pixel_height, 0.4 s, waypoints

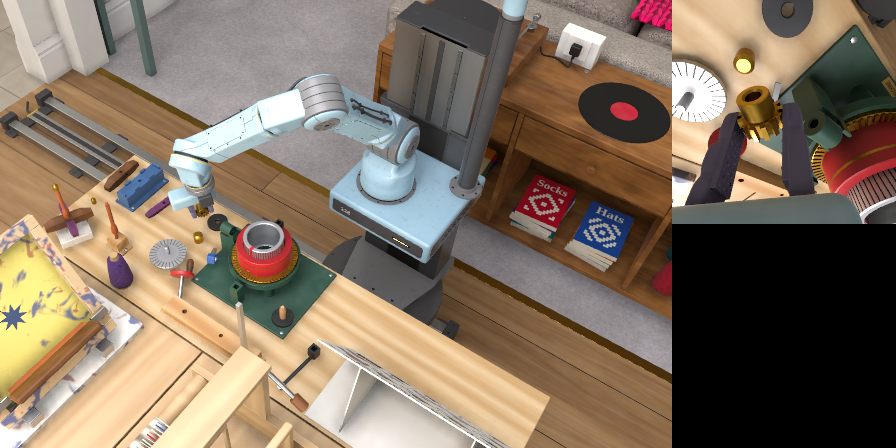R -262 1298 1103, 8 99 8, 92 -11 37, 31. Base. Camera 1423, 3 77 63, 100 -4 0

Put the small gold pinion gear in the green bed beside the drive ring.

R237216145506442488470 B500499500
